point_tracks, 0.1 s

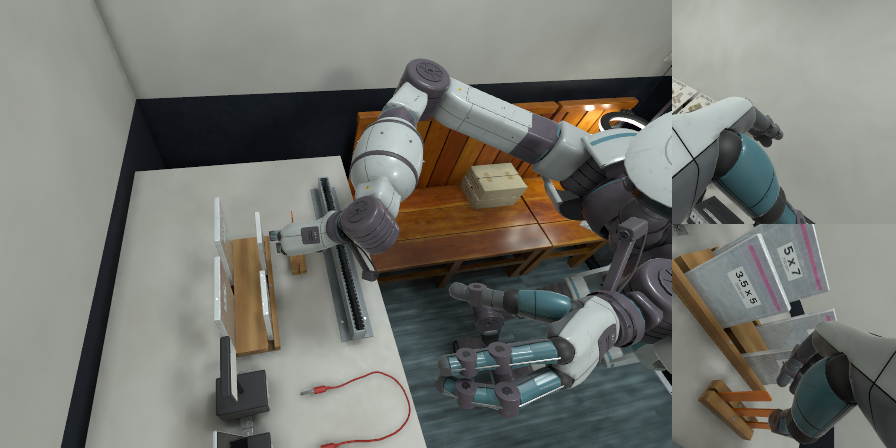R -88 36 842, -18 0 98, -98 10 -18, 32, tips 21 32 153, 30 84 154, 6 84 155. L 143 119 410, -93 -2 38, 35 -40 85, 119, tips 21 14 152, 30 -130 154, 6 -130 154. Base. Camera 848, 8 -60 -80
0: (302.6, 240.5, 0.724)
1: (309.0, 237.0, 0.847)
2: (287.2, 239.5, 0.837)
3: (0.021, 0.032, 0.153)
4: (0.030, 0.084, 0.154)
5: (0.006, 0.084, 0.155)
10: (581.4, 339.9, 0.365)
11: (461.3, 291.4, 0.469)
12: (454.7, 370.8, 0.351)
13: (0.021, 0.014, 0.152)
14: (0.030, -0.130, 0.154)
15: (0.006, -0.130, 0.154)
base: (0.000, 0.000, 0.000)

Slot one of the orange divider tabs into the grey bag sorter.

0: (303.1, 242.7, 0.730)
1: (308.5, 239.1, 0.853)
2: (288.6, 241.3, 0.844)
3: (0.021, 0.036, 0.153)
4: (0.030, 0.081, 0.154)
5: (0.006, 0.080, 0.155)
10: (581.1, 340.0, 0.365)
11: (461.2, 291.5, 0.469)
12: (454.5, 370.8, 0.352)
